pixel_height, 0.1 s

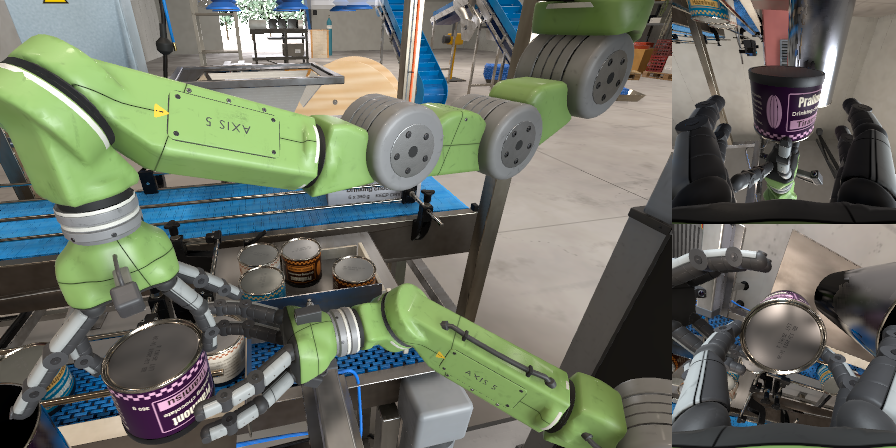R -199 304 261, 2 100 -3, -81 0 -59, 126, tips 19 -53 152, 18 104 127, -18 50 149, -18 -103 128. L -150 345 278, -95 -3 -31, 31 -1 -95, 126, tips 19 74 146, 18 -74 146, -18 -74 146, -18 74 147. Camera 558, 0 50 87, 100 1 0

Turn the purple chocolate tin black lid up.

R151348255500500500500t498524499i500497503m500469497r500500500 L207362213500500500500t500500500i500500500m500500500r500500500
